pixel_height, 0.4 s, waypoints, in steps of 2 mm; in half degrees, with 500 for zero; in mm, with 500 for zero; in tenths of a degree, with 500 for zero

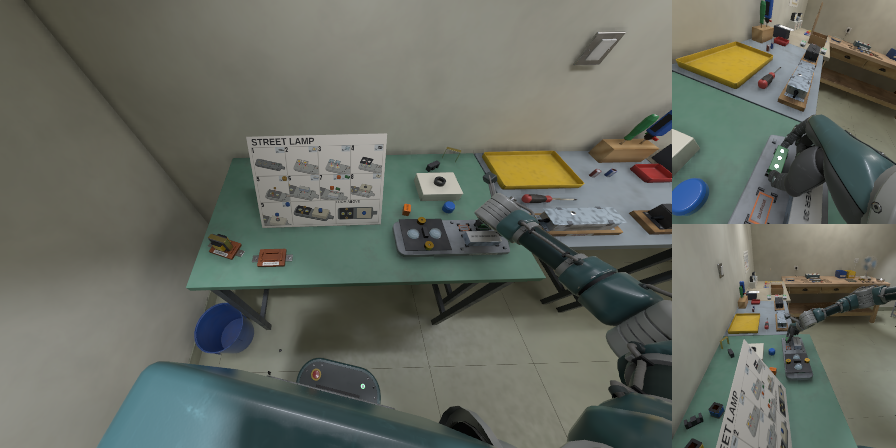R 494 604 422, 1 93 37, 100 -2 2, 23, tips 16 20 124, 16 71 125, 6 45 63, -10 43 56, -22 42 50. Base. Camera 1511, 0 82 57, 100 0 0

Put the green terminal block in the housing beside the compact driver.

R485224450500500500485t502519496i501481495m500500500r500499500l500500500 B500500500
